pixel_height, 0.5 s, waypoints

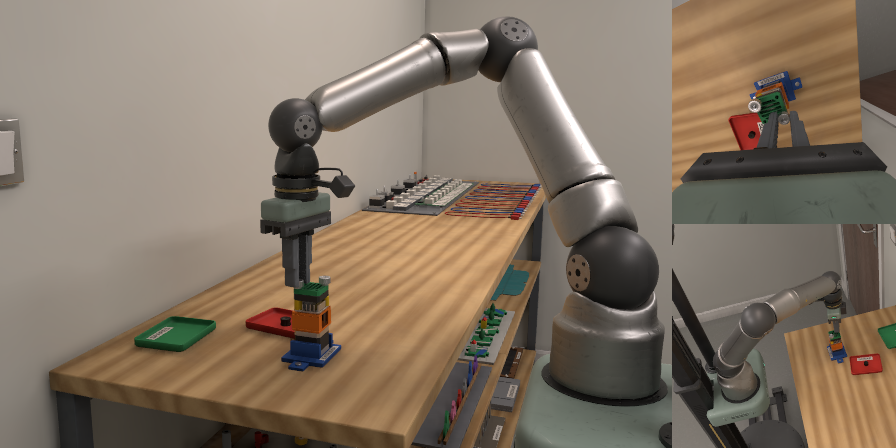R -58 285 1015, 0 100 0, -57 0 -82, 16. Camera 414, 0 20 98, 100 0 0

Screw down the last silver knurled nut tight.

R297282119500627500484
